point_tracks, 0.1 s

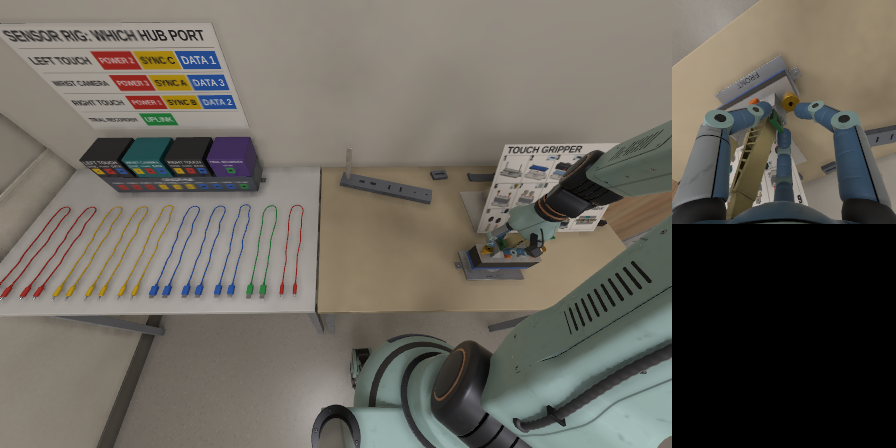R 442 51 610, -6 52 85, -53 -74 41, 32, tips 0 -25 147, 20 12 146, -21 12 147. Base. Head 0 58. Camera 705, 0 -53 -85
0: (535.8, 217.8, 0.508)
1: (507.8, 249.7, 0.599)
2: (491.5, 234.6, 0.621)
3: (0.000, -0.025, 0.147)
4: (0.020, 0.012, 0.146)
5: (-0.021, 0.012, 0.147)
base: (0.000, 0.000, 0.000)
head: (-0.002, 1.012)

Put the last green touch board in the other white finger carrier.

0: (538.0, 216.2, 0.502)
1: (509.5, 248.7, 0.593)
2: (492.8, 233.4, 0.615)
4: (0.021, 0.012, 0.147)
